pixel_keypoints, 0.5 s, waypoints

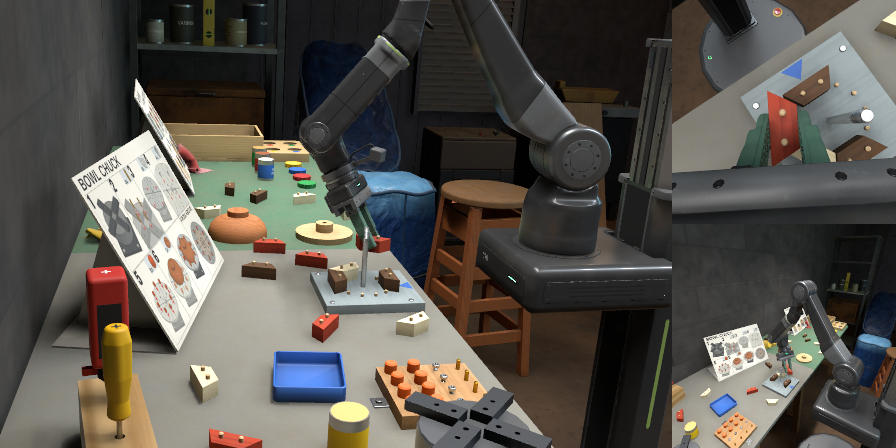R 68 30 1450, 43 89 12, -30 26 -92, 25. Base. Camera 527, 5 -96 -28

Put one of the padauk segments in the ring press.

R508446498536528489534533505 B500500500
